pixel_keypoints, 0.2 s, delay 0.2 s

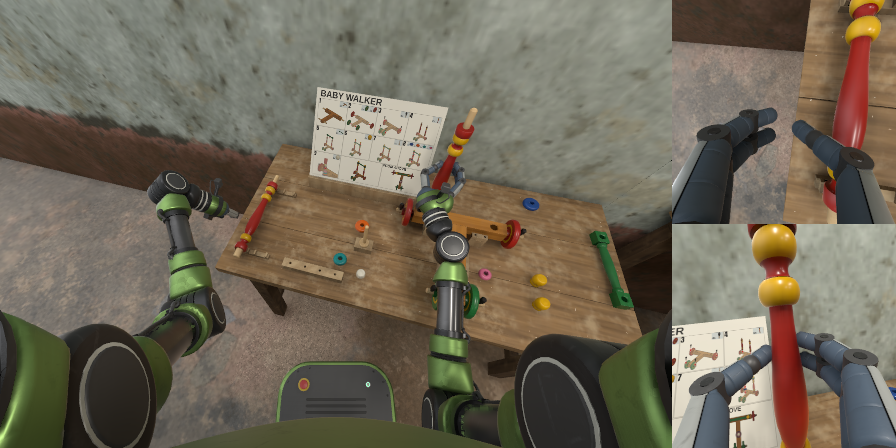R 299 -153 740, 41 -85 34, 91 36 -22, 21, tips 0 -18 144, 12 19 146, -12 21 146. L -370 -35 925, -3 17 99, 97 26 -1, 15, tips 0 17 146, 12 -15 147, -12 -15 147. Base. Head 0 57. Camera 841, 0 -54 -84

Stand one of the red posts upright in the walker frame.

R595477527603419516613424521t500527486i500474488m500474489 L376471500394484500387482500t500500500i500500500m500500500 B500500500
